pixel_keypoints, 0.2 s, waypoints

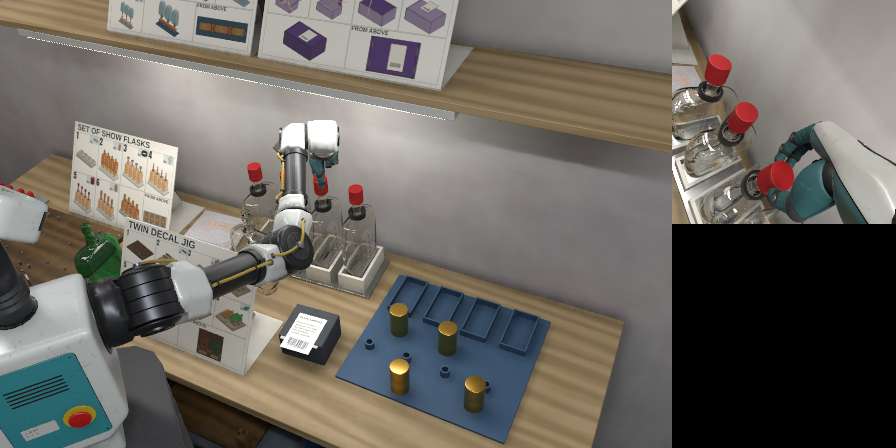R -41 -114 1707, 8 76 65, -12 -64 76, 27, tips 14 25 124, 24 67 125, 6 67 125, -10 43 56, -22 42 51. Base. Camera 1328, -8 -76 -65

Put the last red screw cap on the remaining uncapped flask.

R479376501481441505484430497t504528490i498486496m500486495r500500500l500500500 B500500500
